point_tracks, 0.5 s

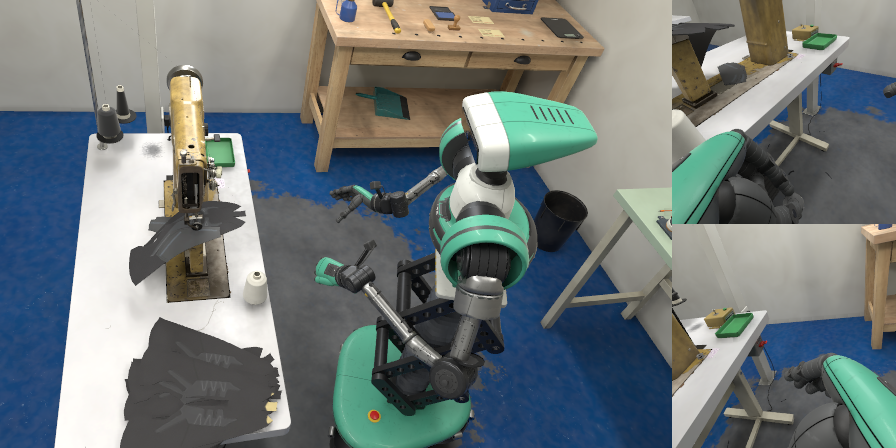R 2 -57 1813, -85 44 29, -15 -73 67, 96, tips 15 -12 123, 21 106 124, 4 106 125, -13 107 122, -28 104 102. L -11 145 1673, 7 29 95, 89 41 -19, 1, tips 16 -35 124, 16 -57 125, 7 -45 65, -10 -42 58, -21 -41 52. Base. Camera 1367, 16 -69 -71
0: (367.9, 188.2, 1.778)
1: (338.4, 218.3, 1.774)
2: (332.8, 192.7, 1.851)
3: (0.015, -0.012, 0.123)
4: (0.021, 0.106, 0.124)
5: (0.004, 0.106, 0.125)
6: (-0.013, 0.107, 0.122)
7: (-0.028, 0.104, 0.102)
10: (328.2, 262.7, 1.559)
11: (334.4, 273.3, 1.671)
12: (328.3, 270.4, 1.675)
13: (0.016, -0.035, 0.124)
14: (0.016, -0.057, 0.125)
15: (0.007, -0.045, 0.065)
16: (-0.010, -0.042, 0.058)
17: (-0.021, -0.041, 0.052)
base: (0.000, 0.000, 0.000)

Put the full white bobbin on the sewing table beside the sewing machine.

0: (367.8, 188.4, 1.777)
1: (338.3, 218.5, 1.773)
2: (332.7, 192.9, 1.850)
10: (328.1, 263.2, 1.558)
11: (334.2, 273.7, 1.670)
12: (328.2, 270.8, 1.674)
13: (0.017, -0.043, 0.122)
14: (0.017, -0.052, 0.124)
16: (-0.010, -0.041, 0.058)
base: (0.051, -0.116, 0.142)
